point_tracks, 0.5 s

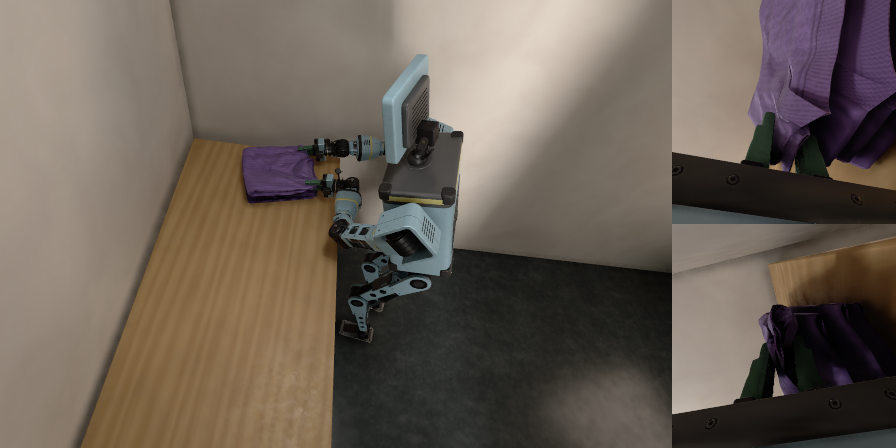R -176 -363 1939, -100 6 3, 7 59 80, 20. L -130 -183 1815, -99 -6 14, 7 62 78, 21. Base. Camera 1436, 16 -58 -80
0: (323.7, 148.6, 1.934)
1: (299.2, 147.3, 1.922)
2: (300.3, 153.3, 1.955)
10: (332.5, 185.1, 1.798)
11: (307.7, 186.8, 1.831)
12: (306.6, 180.7, 1.799)
base: (0.000, 0.000, 0.000)

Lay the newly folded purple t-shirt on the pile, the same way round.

0: (323.8, 148.6, 1.935)
1: (299.2, 147.3, 1.923)
2: (300.4, 153.3, 1.955)
10: (332.6, 185.1, 1.798)
11: (307.8, 186.9, 1.831)
12: (306.7, 180.7, 1.799)
base: (-0.076, -0.017, 0.000)
